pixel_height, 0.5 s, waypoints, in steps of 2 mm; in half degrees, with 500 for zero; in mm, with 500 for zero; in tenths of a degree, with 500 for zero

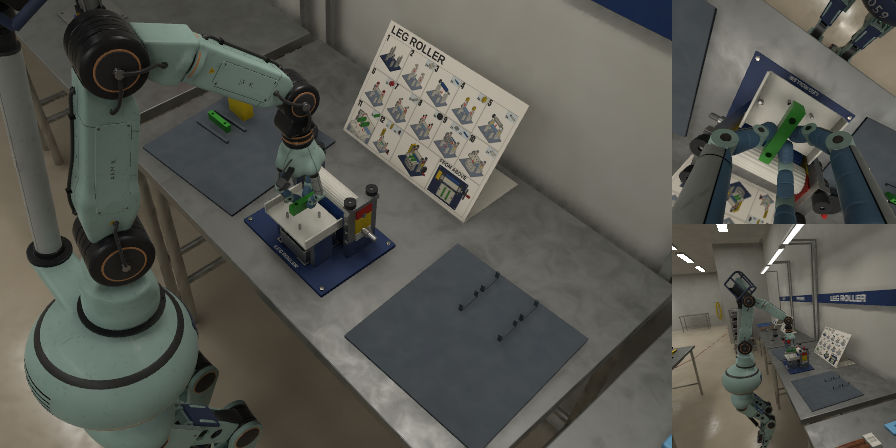R -63 1046 987, 5 100 -6, -66 8 74, 13, tips 0 -18 146, 10 8 143, -10 8 144. Base. Camera 2076, 0 75 66, 100 0 0

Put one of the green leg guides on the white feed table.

R306205505499502499487t500507497i497496498m503495497 B500500500
